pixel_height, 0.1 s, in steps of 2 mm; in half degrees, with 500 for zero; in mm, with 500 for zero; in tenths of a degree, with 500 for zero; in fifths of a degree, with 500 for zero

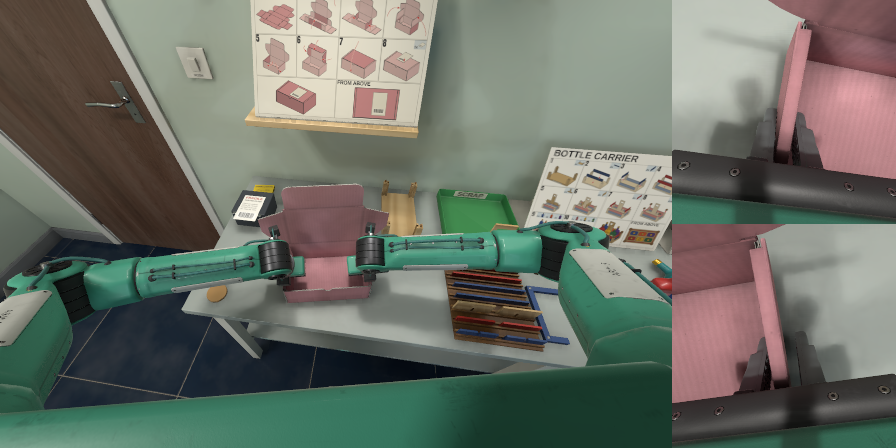R 91 698 399, 5 94 33, 99 -7 7, 24. L -139 685 383, -1 94 35, 100 -1 7, 16. Base. Head -4 50. Camera 1439, 0 77 64, 100 0 0

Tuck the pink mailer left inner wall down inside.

R365271365502500500500 L288276367499500502492 B500500500
